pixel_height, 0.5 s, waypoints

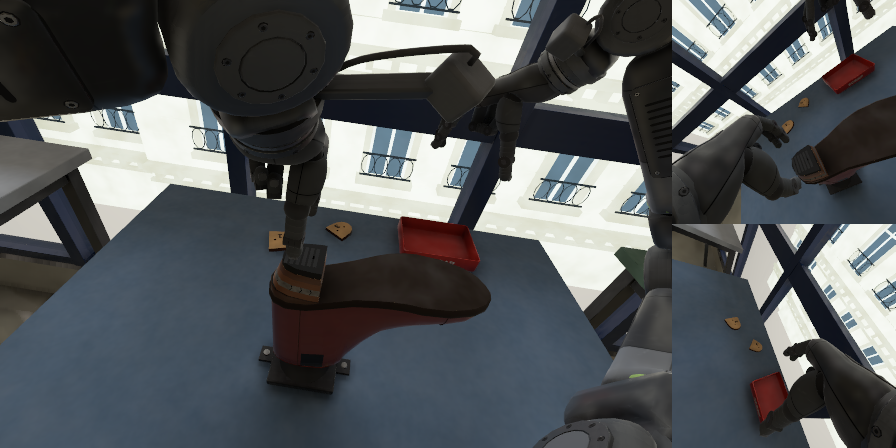R 225 188 434, 0 100 0, -59 0 81, 96, tips 15 -12 123, 23 106 124, 6 106 125, -10 40 66, -21 39 60. L -16 204 256, -1 100 0, -5 0 -100, 54, tips 15 -11 124, 24 -81 126, 6 -81 125, -10 -40 66, -21 -39 60. Base. Camera 482, 7 62 78, 99 -11 0

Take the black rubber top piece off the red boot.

R469154295500500500500t500500500i500500500m500500500r500499500l500500500 L312227275500507499498t500499500i500500500m501500500r500500500l500500500 B500500500
